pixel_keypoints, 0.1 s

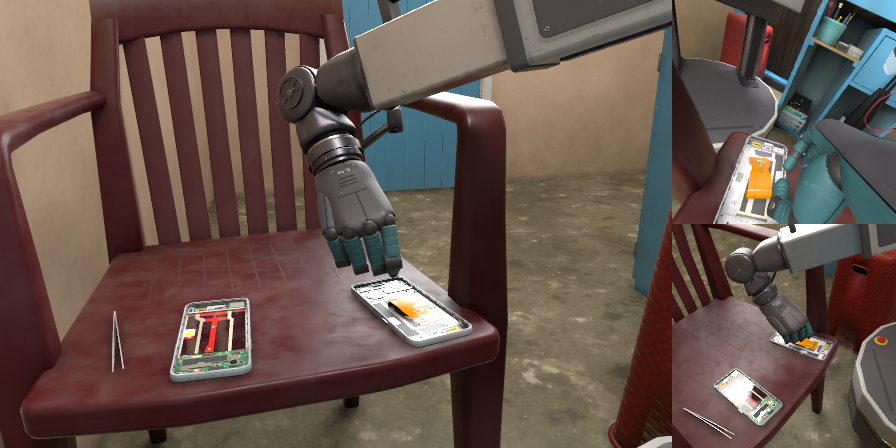R 61 59 619, 29 90 33, 14 30 -94, 0, tips 17 35 104, 19 60 104, 7 35 81, -9 31 74, -18 31 67. Camera 719, -3 -96 -29

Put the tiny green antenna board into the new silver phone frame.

R530451497562580512570593507t500499500i500501500m500501502r500501502l500501502
